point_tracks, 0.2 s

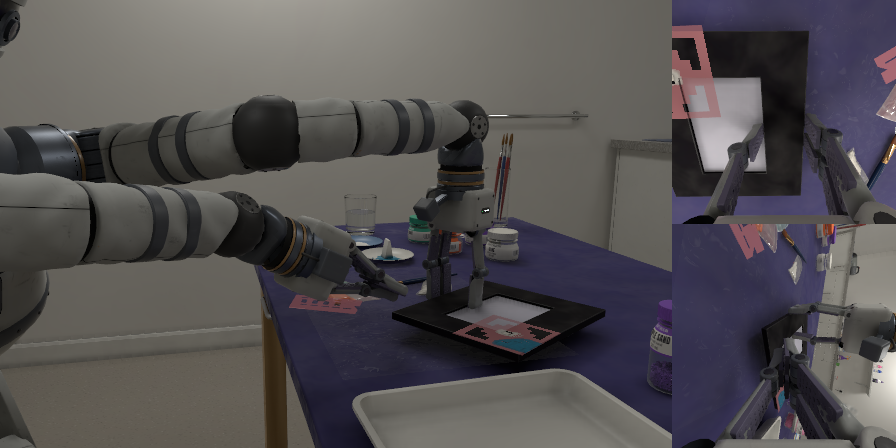R 64 81 745, 75 35 56, 38 -92 7, 0. L 172 94 840, 1 98 20, -67 -14 73, 50. Camera 300, 0 -98 -19
0: (311.9, 257.2, 0.678)
1: (382.5, 295.0, 0.744)
2: (388.4, 280.2, 0.745)
10: (458.6, 206.1, 0.816)
11: (436.1, 283.8, 0.866)
12: (476.5, 294.9, 0.814)

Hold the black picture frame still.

0: (311.5, 257.0, 0.677)
1: (382.1, 294.8, 0.744)
2: (388.1, 280.1, 0.745)
10: (451.8, 210.8, 0.810)
11: (431.5, 290.0, 0.854)
12: (467.7, 299.2, 0.813)
